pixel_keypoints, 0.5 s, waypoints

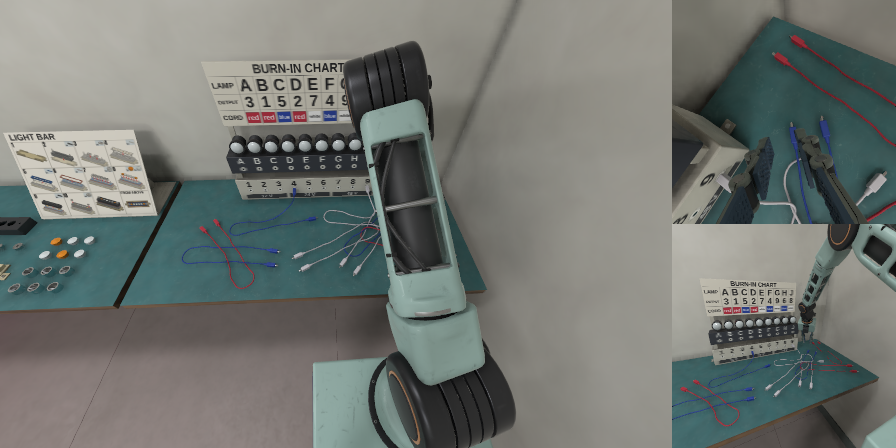R 204 -132 903, 32 29 90, 75 50 -43, 30. Camera 708, 0 -64 -77

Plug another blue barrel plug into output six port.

R551446581552461569561470569
